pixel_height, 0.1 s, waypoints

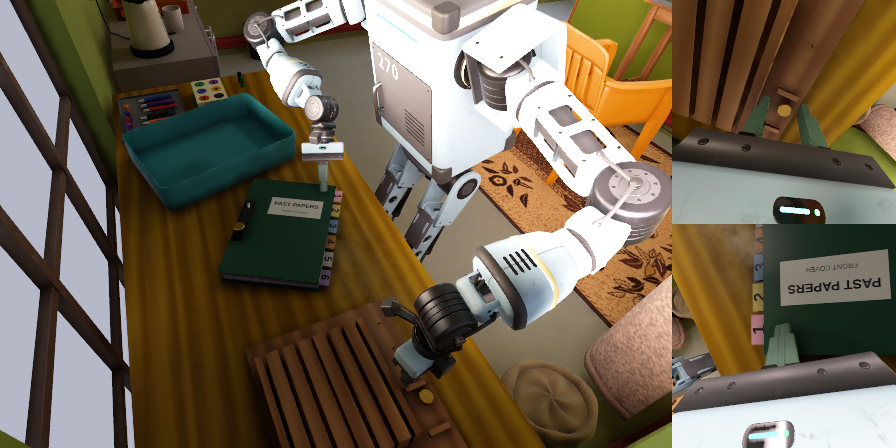R -16 757 850, 4 82 -58, -100 1 -5, 0. L 165 727 317, -3 100 3, 81 1 59, 40. Base. Camera 813, 2 73 68, 100 -2 0

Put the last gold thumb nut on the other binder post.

R322187054501500500500 L430384082499497499500 B500500500
